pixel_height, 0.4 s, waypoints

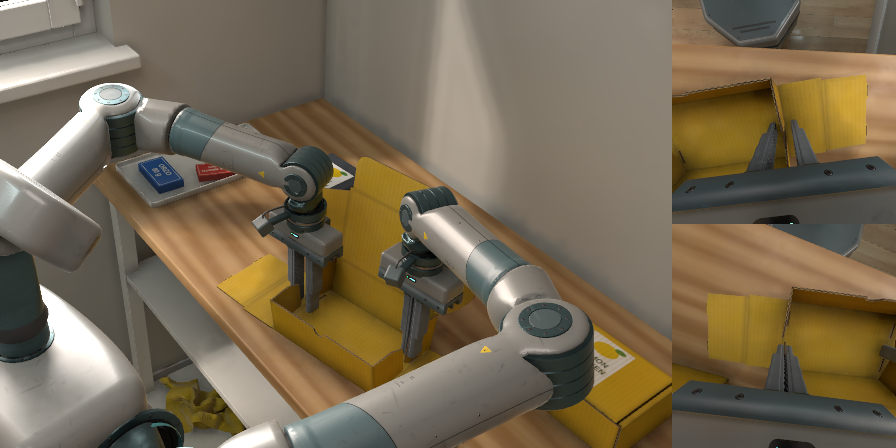R 151 991 1032, -2 100 -3, -72 0 69, 2. L -24 1012 1166, 0 100 0, -73 0 68, 26. Base. Camera 1034, 2 59 81, 100 -3 0

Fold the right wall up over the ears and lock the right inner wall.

R411346042500500500498 L303299023500499500474 B500500500
